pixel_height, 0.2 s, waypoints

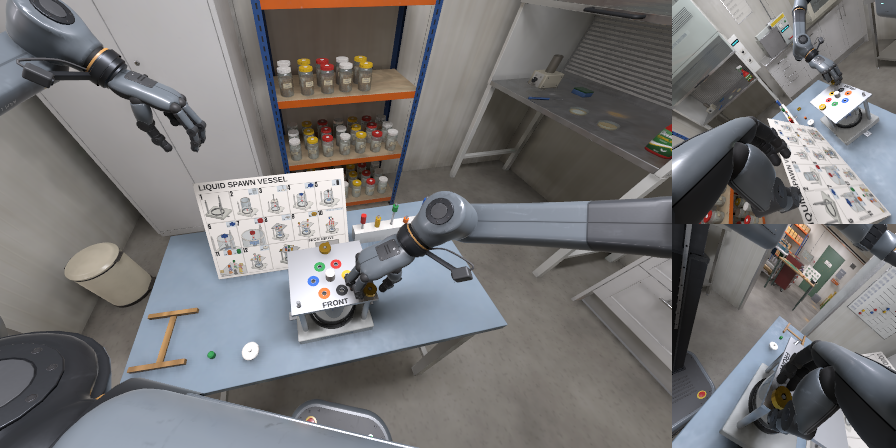R 76 471 236, -6 100 -2, -98 -6 -17, 35, tips 16 21 123, 26 72 125, 6 72 125, -13 40 64. L -330 258 461, 0 100 0, -99 0 -16, 40, tips 16 -18 123, 26 -75 125, 6 -75 125, -13 -40 67. Base. Head 10 48. Camera 670, 0 74 67, 100 0 0

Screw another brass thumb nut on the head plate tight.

R370288199500444501499t501501501i501500500m500499500r500500502 L179143411500500500501t500501500i500500500m500500500r500500500 B500500500
